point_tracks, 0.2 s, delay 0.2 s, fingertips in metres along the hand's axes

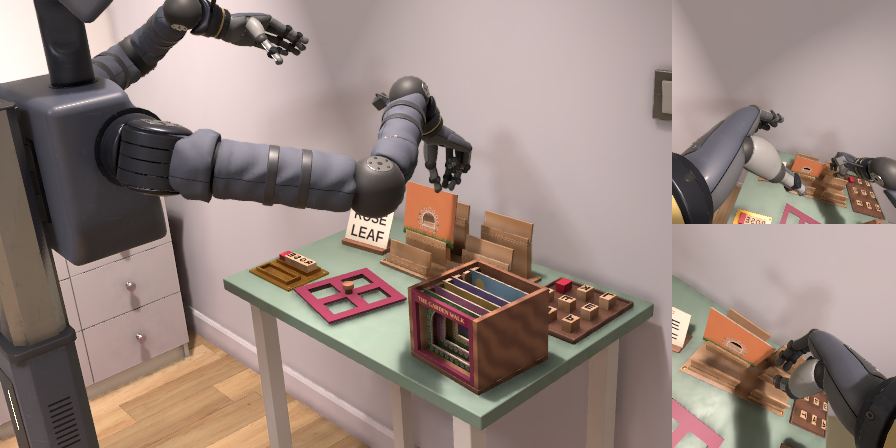R 214 -79 1636, 4 94 34, 78 -24 57, 12, tips 15 33 124, 23 60 125, 6 61 125, -10 40 66, -21 39 60. L -91 -346 1633, 80 61 0, -36 47 -80, 96, tips 15 12 123, 21 -106 124, 4 -106 125, -13 -107 122, -28 -104 102. Base. Camera 765, -8 -92 -38
0: (442.5, 124.1, 1.595)
1: (436.5, 184.9, 1.626)
2: (448.0, 181.4, 1.645)
3 thumb: (0.015, 0.033, 0.124)
4 index: (0.023, 0.060, 0.125)
5 middle: (0.006, 0.061, 0.125)
6 ring: (-0.010, 0.040, 0.066)
7 little: (-0.021, 0.039, 0.060)
10: (241.1, 12.7, 1.634)
11: (276.8, 58.2, 1.587)
12: (300.7, 40.6, 1.680)
13 thumb: (0.015, 0.012, 0.123)
14 index: (0.021, -0.106, 0.124)
15 middle: (0.004, -0.106, 0.125)
16 ring: (-0.013, -0.107, 0.122)
17 little: (-0.028, -0.104, 0.102)
base: (0.000, 0.000, 0.000)

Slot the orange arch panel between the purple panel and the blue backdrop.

0: (433.7, 118.3, 1.681)
1: (427.7, 176.2, 1.711)
2: (438.5, 173.1, 1.731)
10: (241.1, 12.7, 1.634)
11: (276.7, 58.2, 1.587)
12: (300.7, 40.6, 1.680)
